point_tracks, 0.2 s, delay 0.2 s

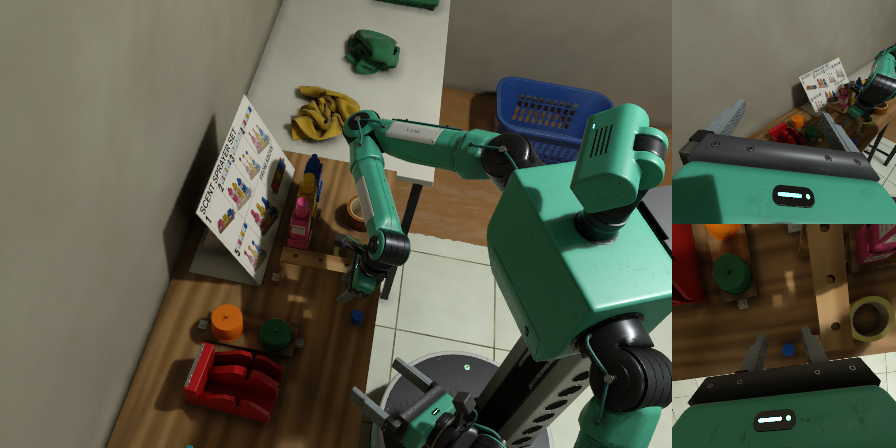R 22 154 1520, -45 49 75, 16 -77 61, 50. L 72 259 1051, -72 -51 47, 64 -24 73, 110. Camera 1426, 9 -60 -79
0: (368.4, 265.1, 1.430)
1: (341.7, 299.8, 1.498)
2: (346.2, 275.2, 1.541)
10: (436.3, 427.0, 0.995)
11: (400.5, 363.7, 1.098)
12: (354.3, 396.5, 1.003)

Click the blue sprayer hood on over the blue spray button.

0: (387.7, 286.7, 1.473)
1: (361.0, 319.7, 1.540)
2: (364.9, 295.3, 1.583)
10: (436.4, 427.2, 0.995)
11: (400.6, 363.9, 1.099)
12: (354.4, 396.7, 1.004)
